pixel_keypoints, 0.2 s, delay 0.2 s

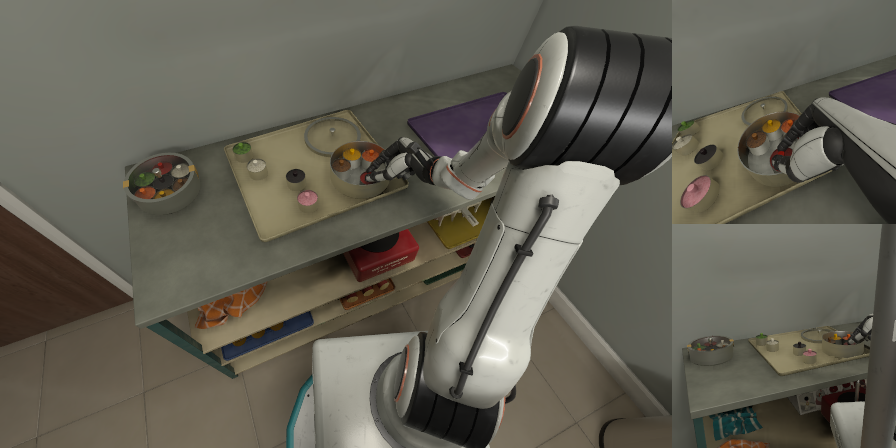R 100 -142 880, -69 30 66, 19 -80 56, 0, tips 23 52 176, 23 81 178, 9 64 89, -14 61 80, -31 59 73. Camera 716, 0 -57 -82

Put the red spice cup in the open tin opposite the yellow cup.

R571397509534429508535421508t502511497i502489496m500500500r500500500l501499501
